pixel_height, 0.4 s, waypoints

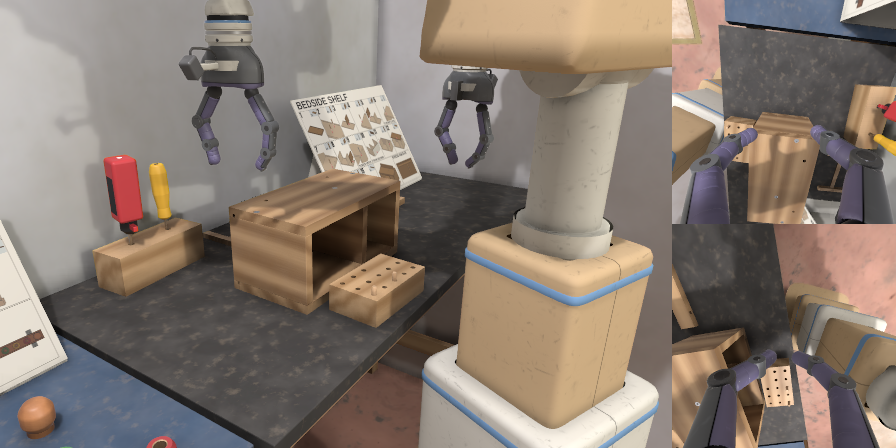R 222 217 900, 0 100 0, 69 0 -72, 17, tips 0 -17 146, 0 17 147. L -137 172 711, 0 100 -1, -90 1 43, 62, tips 0 39 146, 0 -39 146. Base. Camera 430, 0 36 93, 100 0 0

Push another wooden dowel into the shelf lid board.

R460156213500500500501t500500500i500501500 L236156258500500500501t500501500i500500501 B498510641
